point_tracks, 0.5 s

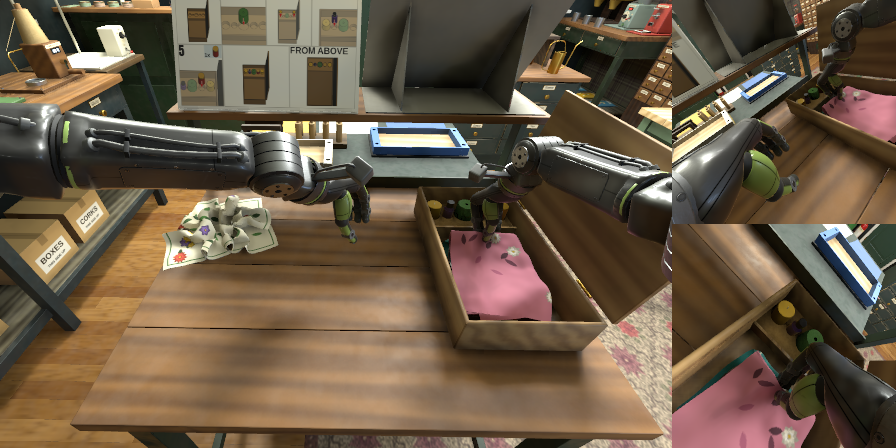R 335 26 714, 4 93 36, -16 -35 92, 0, tips 13 34 123, 21 49 125, 6 49 126, -13 50 122, -28 51 109. L 38 4 554, 30 74 60, -39 67 -63, 36, tips 15 -21 124, 21 -72 125, 4 -73 125, -13 -73 122, -28 -75 109. Base. Head 0 40. Camera 539, 1 -76 -65
0: (487.5, 183.2, 0.670)
1: (483.0, 235.9, 0.704)
2: (477.9, 232.5, 0.723)
3: (0.013, 0.034, 0.123)
4: (0.021, 0.049, 0.125)
5: (0.006, 0.049, 0.126)
6: (-0.013, 0.050, 0.122)
7: (-0.028, 0.051, 0.109)
10: (336.1, 168.4, 0.483)
11: (350.7, 236.3, 0.536)
12: (361.7, 215.0, 0.572)
13: (0.015, -0.021, 0.124)
14: (0.021, -0.072, 0.125)
15: (0.004, -0.073, 0.125)
16: (-0.013, -0.073, 0.122)
17: (-0.028, -0.075, 0.109)
base: (0.000, 0.000, 0.000)
head: (-0.001, 0.699)

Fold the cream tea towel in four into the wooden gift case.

0: (488.8, 184.8, 0.666)
1: (487.5, 239.9, 0.689)
2: (475.9, 232.2, 0.731)
3: (0.015, 0.027, 0.124)
4: (0.021, 0.066, 0.125)
5: (0.004, 0.067, 0.126)
6: (-0.013, 0.067, 0.122)
7: (-0.027, 0.068, 0.109)
10: (336.2, 168.4, 0.483)
11: (350.7, 236.5, 0.536)
12: (361.8, 215.0, 0.572)
16: (-0.013, -0.072, 0.121)
